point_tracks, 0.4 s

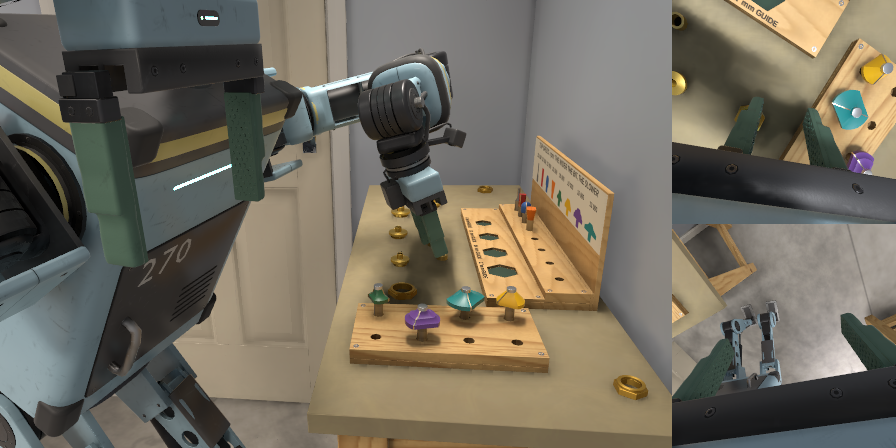R -85 -10 320, 4 94 33, -38 32 -87, 110. L 145 26 786, 34 86 37, 18 32 -93, 42. Base. Camera 396, -4 -94 -33
0: (167.1, -7.4, 0.281)
1: (251.0, 180.4, 0.376)
2: (116.0, 243.9, 0.263)
10: (408.6, 168.2, 0.741)
11: (439.4, 248.1, 0.757)
12: (424.6, 233.3, 0.814)
base: (0.000, 0.000, 0.000)

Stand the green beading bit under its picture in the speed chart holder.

0: (166.6, -6.9, 0.280)
1: (250.7, 180.7, 0.376)
2: (115.6, 244.7, 0.263)
10: (356.8, 187.2, 0.687)
11: (392.4, 271.6, 0.706)
12: (376.2, 254.7, 0.763)
